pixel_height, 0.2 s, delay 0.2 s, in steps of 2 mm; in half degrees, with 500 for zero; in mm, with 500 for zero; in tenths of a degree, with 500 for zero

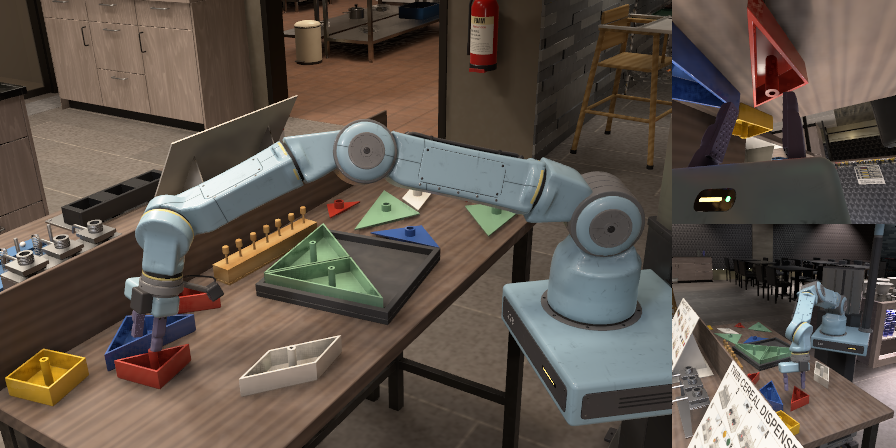R -321 659 1032, -20 96 -19, 68 0 -74, 51. Base. Camera 1530, -2 41 91, 100 4 0

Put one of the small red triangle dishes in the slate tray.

R154343433500500500500 B500500500
